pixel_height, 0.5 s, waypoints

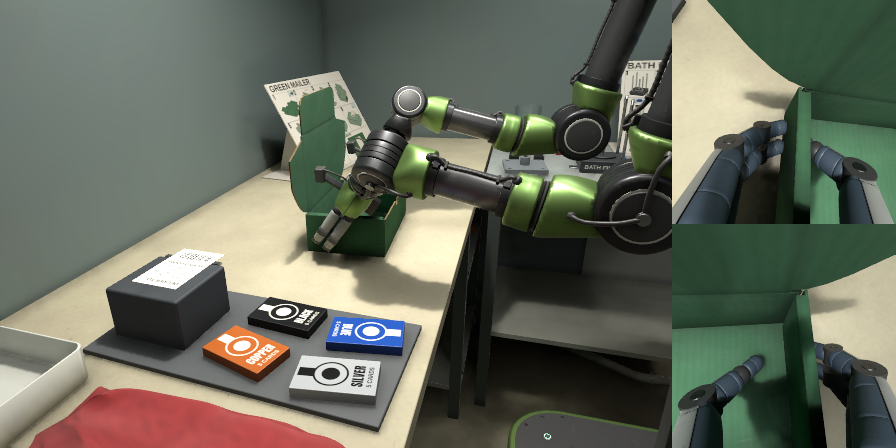R 42 368 1050, -38 89 27, 29 -16 94, 45, tips 0 -31 145, 12 31 147, -12 31 147. L -38 365 844, -53 81 23, 28 -8 96, 4, tips 0 16 142, 12 -4 145, -12 -5 144. Base. Camera 393, -2 37 93, 100 4 0

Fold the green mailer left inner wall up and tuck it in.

R362208012501500497516t500484503i500501500m500500500 L324243017491500530496t500488495i500519490m500516492 B500500500
